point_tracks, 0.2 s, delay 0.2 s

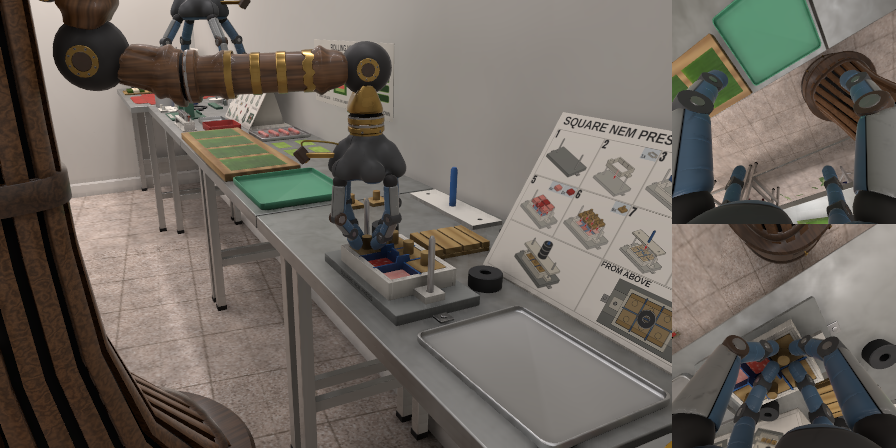R 54 21 993, 3 94 33, 78 -23 58, 28, tips 0 -24 179, 24 0 179, 0 24 179, -23 0 179. L -317 -381 1383, 2 94 33, 63 25 -73, 195, tips 0 110 179, 110 0 179, 0 -110 179, -110 0 179. Base. Camera 424, -2 -94 -34
0: (365.6, 167.6, 0.953)
1: (355.8, 238.3, 0.979)
2: (376.5, 231.6, 1.007)
3: (0.000, -0.024, 0.179)
4: (0.024, 0.000, 0.179)
5: (0.000, 0.024, 0.179)
6: (-0.023, 0.000, 0.179)
10: (199.1, 13.0, 1.343)
11: (226.1, 67.8, 1.304)
12: (184.5, 63.9, 1.462)
13: (0.000, 0.110, 0.179)
14: (0.110, 0.000, 0.179)
15: (0.000, -0.110, 0.179)
16: (-0.110, 0.000, 0.179)
base: (0.000, 0.000, 0.000)

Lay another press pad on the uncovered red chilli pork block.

0: (365.0, 134.2, 0.946)
1: (355.2, 206.3, 0.972)
2: (375.8, 200.4, 1.000)
3: (0.000, -0.025, 0.179)
10: (199.2, 13.0, 1.343)
11: (226.2, 67.9, 1.304)
12: (184.6, 63.9, 1.462)
